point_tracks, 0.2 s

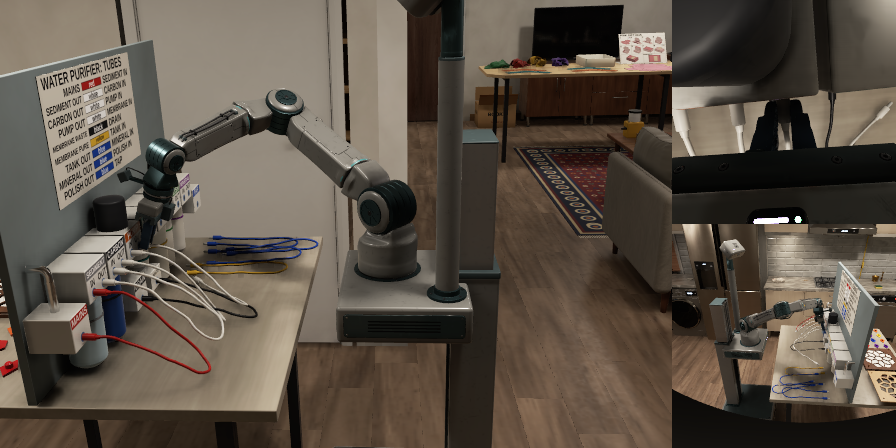R -456 44 1639, -30 89 35, 10 -34 94, 12. Base. Camera 768, -4 -94 -33
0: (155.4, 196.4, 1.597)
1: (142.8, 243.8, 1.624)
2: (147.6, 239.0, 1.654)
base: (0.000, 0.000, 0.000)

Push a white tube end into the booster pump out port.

0: (152.9, 196.7, 1.598)
1: (140.5, 242.9, 1.631)
2: (143.6, 239.9, 1.650)
